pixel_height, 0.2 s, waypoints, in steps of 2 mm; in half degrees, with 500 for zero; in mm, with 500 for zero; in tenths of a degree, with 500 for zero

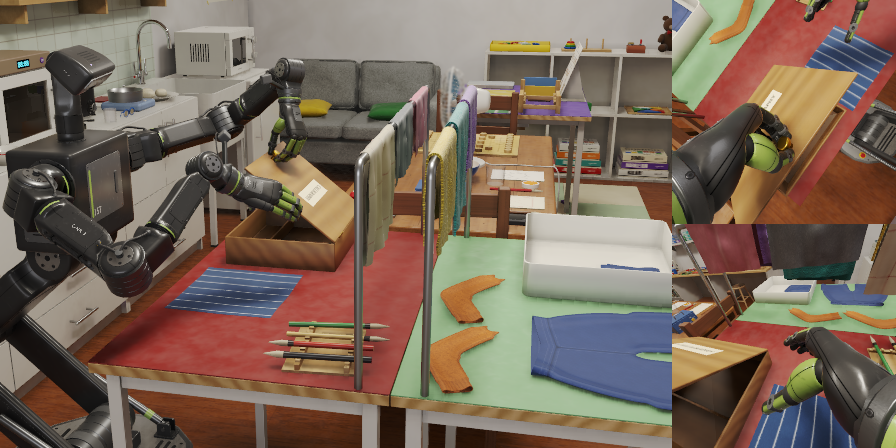R -147 551 1881, 19 71 67, 98 -6 -21, 96, tips 15 -10 124, 21 103 125, 4 104 125, -12 104 122, -28 103 103. L -164 489 2167, -52 85 12, -65 -48 58, 13, tips 15 -34 124, 22 -62 126, 4 -61 125, -12 -56 122, -27 -57 109. Base. Camera 1527, 0 30 95, 100 1 0

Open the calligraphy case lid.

R275200488526499492500t500501500i500499500m500499500l500499501 L274153519500500499487t501496499i499504499m499501499r500500500l500500500 B500500499
